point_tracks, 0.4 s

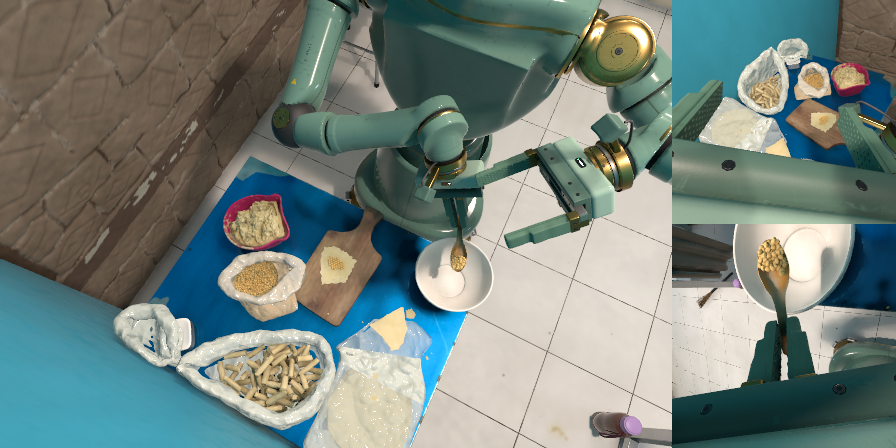R 232 -8 835, 33 73 60, -87 -1 49, 8. L 218 -24 592, -90 35 24, -8 -70 71, 110. Camera 902, -3 -38 -93
0: (446.9, 167.8, 0.762)
1: (465.4, 218.9, 0.828)
2: (450.6, 218.7, 0.842)
10: (591.6, 171.1, 0.563)
11: (482.5, 174.9, 0.638)
12: (516.0, 240.7, 0.547)

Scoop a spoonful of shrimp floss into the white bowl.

0: (428.6, 176.1, 0.772)
1: (459.8, 221.5, 0.830)
2: (450.4, 221.2, 0.844)
10: (591.6, 171.0, 0.563)
11: (482.5, 174.8, 0.639)
12: (515.9, 240.6, 0.547)
